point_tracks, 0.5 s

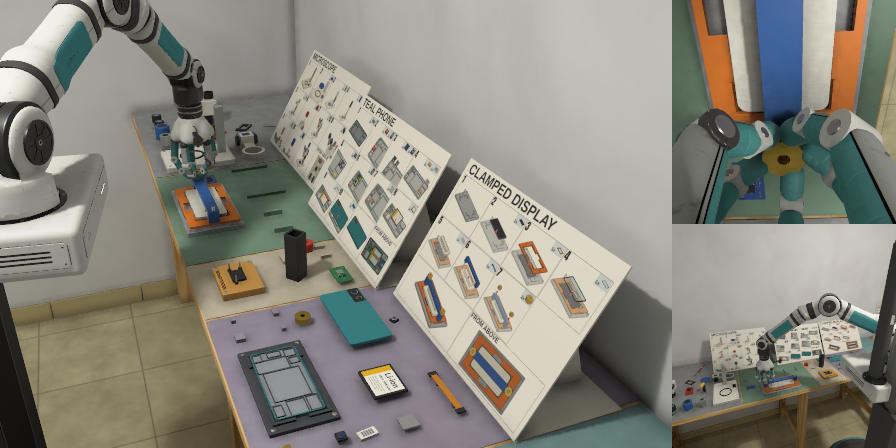R -350 -130 1757, 1 89 46, -82 -26 52, 21, tips 0 -17 145, 13 -10 145, 16 9 145, -6 19 145, -19 -3 145. Base. Camera 747, -1 -89 -46
0: (190.9, 126.0, 1.702)
1: (201.7, 173.3, 1.747)
2: (190.1, 169.7, 1.768)
3: (0.000, -0.017, 0.145)
4: (0.013, -0.010, 0.145)
5: (0.016, 0.009, 0.145)
6: (-0.006, 0.019, 0.145)
7: (-0.019, -0.003, 0.145)
base: (0.000, 0.000, 0.000)

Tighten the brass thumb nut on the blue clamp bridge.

0: (190.9, 125.2, 1.703)
1: (198.7, 171.6, 1.752)
2: (193.1, 169.8, 1.763)
3: (0.001, -0.003, 0.137)
4: (-0.002, 0.002, 0.133)
5: (-0.005, -0.002, 0.132)
6: (0.001, -0.004, 0.131)
7: (0.003, -0.005, 0.134)
